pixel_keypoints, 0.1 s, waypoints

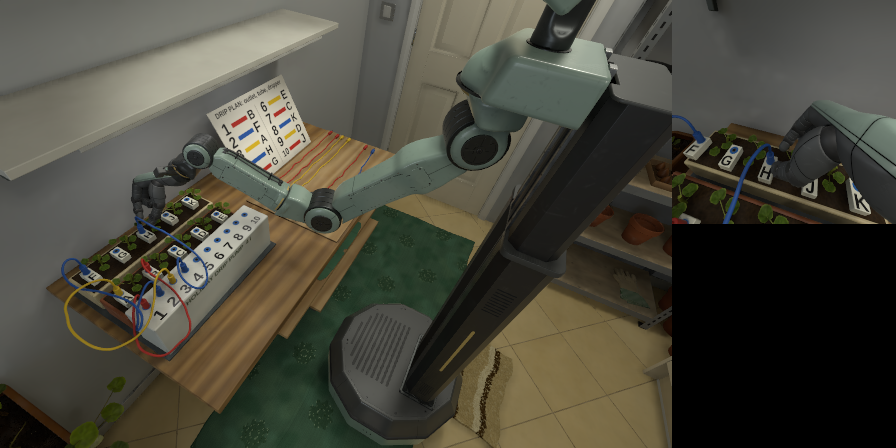R -517 -19 884, -32 90 29, -86 -40 30, 9, tips 20 36 149, 21 77 151, 8 51 87, -14 48 79. Base. Camera 1613, 9 -69 -72

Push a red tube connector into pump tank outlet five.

R324406482320473484315468481t500506500i501493500m499501503r500500502 B501500501
